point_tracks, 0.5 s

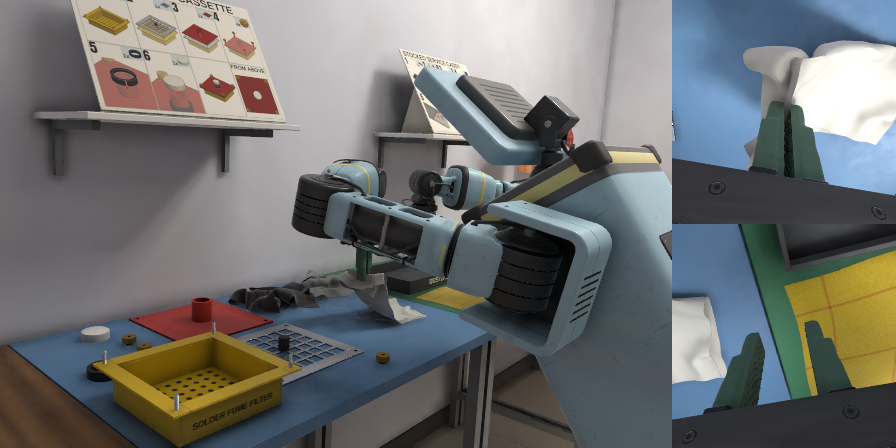R 223 100 1455, -3 99 15, 67 -9 74, 34. L 62 116 1256, -4 99 14, 71 -7 70, 3. Base. Camera 410, 4 -99 -15
0: (422.4, 215.8, 1.437)
1: (414.2, 262.5, 1.435)
2: (425.6, 259.5, 1.475)
10: (364.8, 221.8, 1.239)
11: (365.7, 273.4, 1.264)
12: (358.8, 274.8, 1.248)
base: (0.000, 0.000, 0.000)

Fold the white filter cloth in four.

0: (422.4, 215.9, 1.436)
1: (414.1, 262.6, 1.435)
2: (425.5, 259.6, 1.474)
10: (367.3, 200.5, 1.232)
11: (367.8, 252.8, 1.257)
12: (361.9, 253.8, 1.243)
